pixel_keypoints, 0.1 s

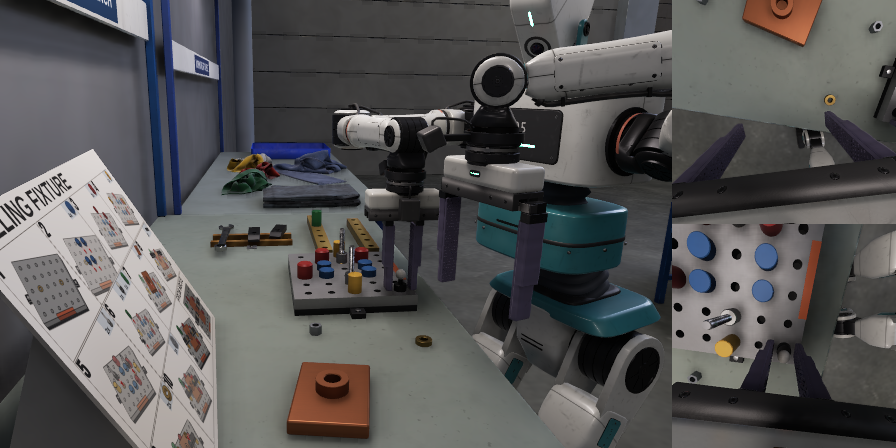R 114 104 929, -2 97 24, 99 -2 13, 32. L 186 84 672, -2 97 25, -43 -23 87, 128. Base. Camera 372, 2 -97 -25

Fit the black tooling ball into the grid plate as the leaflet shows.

R566488500546586500578584500 L650460500 B500500500
